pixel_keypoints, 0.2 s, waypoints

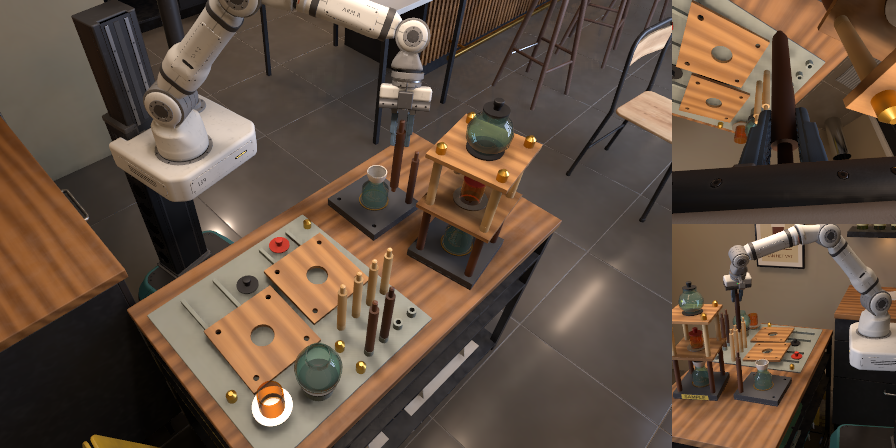R 146 -191 1124, -6 92 39, 99 10 -8, 21. Camera 1082, 2 -68 -73

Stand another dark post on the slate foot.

R566277537556354535563355537
